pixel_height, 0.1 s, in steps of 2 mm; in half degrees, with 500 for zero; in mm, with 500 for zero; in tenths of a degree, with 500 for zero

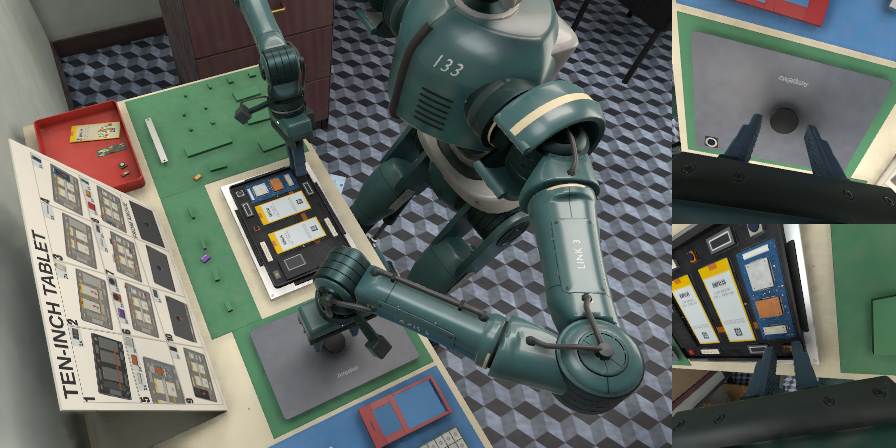R -35 806 675, 15 94 -30, -41 34 85, 21. L 40 797 314, 0 100 0, -90 0 -43, 54. Base. Camera 1693, 4 83 55, 100 -5 0

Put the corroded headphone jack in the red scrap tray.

R296165443 L334335448 B500500500
